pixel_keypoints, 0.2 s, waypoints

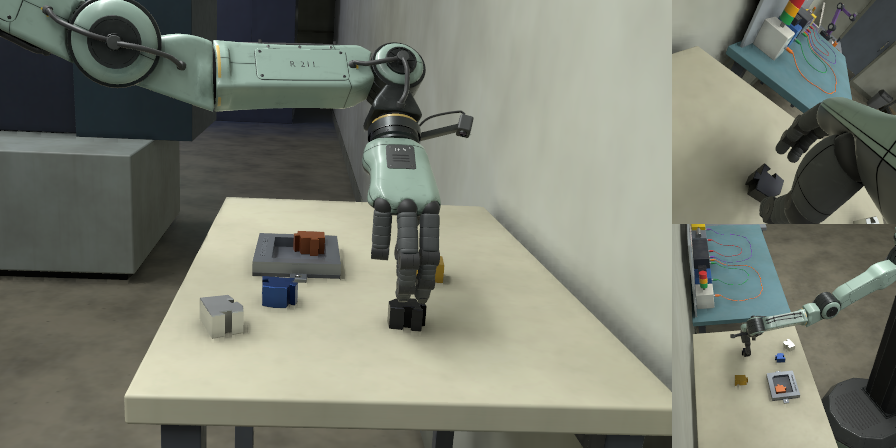R 87 63 845, -4 97 23, 3 23 -97, 58, tips 19 18 149, 31 94 151, 9 95 150, -13 48 80. Camera 1195, 5 -97 -26

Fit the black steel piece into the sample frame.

R578429500567562502575593497t500499500i500500500m500500500r500500499
